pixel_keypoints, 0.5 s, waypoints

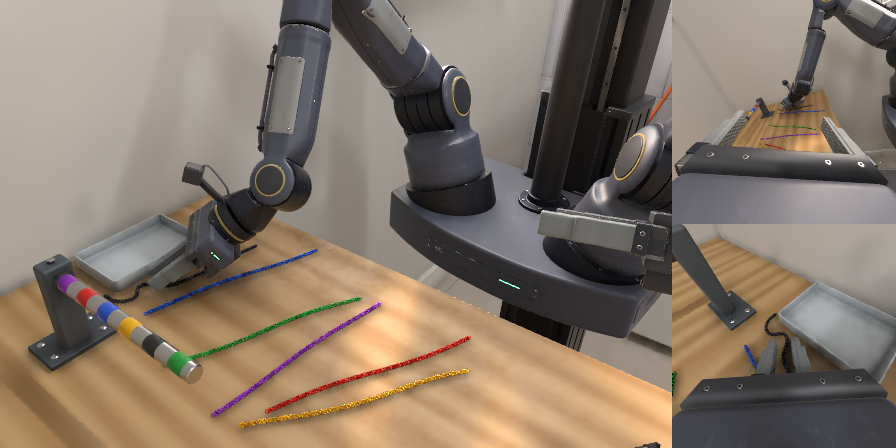R -252 73 822, -80 57 20, -16 -52 84, 20. L 214 -2 544, -88 -19 44, 46 -4 89, 110. Camera 1313, 0 -85 -52

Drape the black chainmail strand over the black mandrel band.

R389513507324595507327570507 L862534500
